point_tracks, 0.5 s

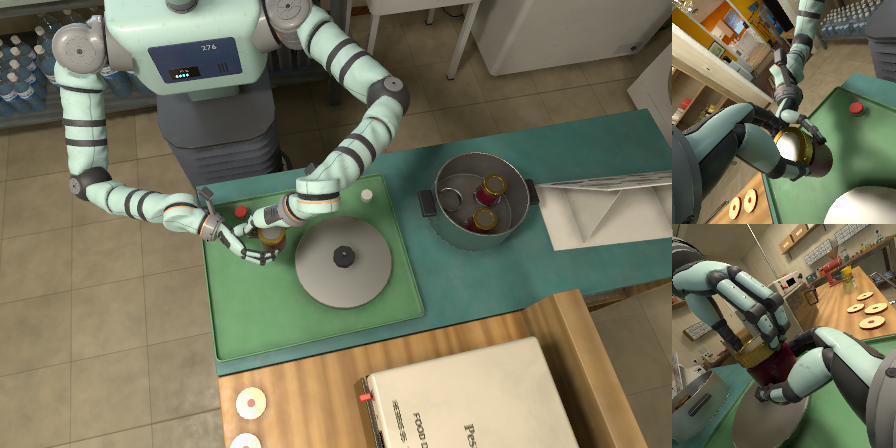R -141 31 988, 94 -15 32, 27 89 -37, 51, tips 14 7 105, 17 70 105, 2 70 105. L -139 11 947, -6 37 93, 99 -11 11, 50, tips 15 -6 104, 17 -68 105, 3 -68 105. Base. Camera 1085, 3 -39 -92
0: (214.7, 246.2, 0.949)
1: (267.2, 223.0, 1.001)
2: (274.0, 252.1, 0.975)
3: (0.014, 0.007, 0.105)
4: (0.017, 0.070, 0.105)
5: (0.002, 0.070, 0.105)
10: (264.1, 205.0, 0.835)
11: (285.7, 226.3, 0.950)
12: (252.1, 230.1, 0.943)
13: (0.015, -0.006, 0.104)
14: (0.017, -0.068, 0.105)
15: (0.003, -0.068, 0.105)
base: (0.000, 0.000, 0.000)

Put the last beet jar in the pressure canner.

0: (215.3, 246.3, 0.948)
1: (267.2, 221.8, 1.001)
2: (274.8, 251.5, 0.974)
3: (0.014, 0.005, 0.105)
4: (0.017, 0.072, 0.105)
5: (0.003, 0.072, 0.105)
10: (264.1, 204.9, 0.836)
11: (282.0, 226.8, 0.950)
12: (255.5, 229.4, 0.944)
13: (0.004, -0.033, 0.099)
14: (0.017, -0.053, 0.102)
15: (0.004, -0.059, 0.103)
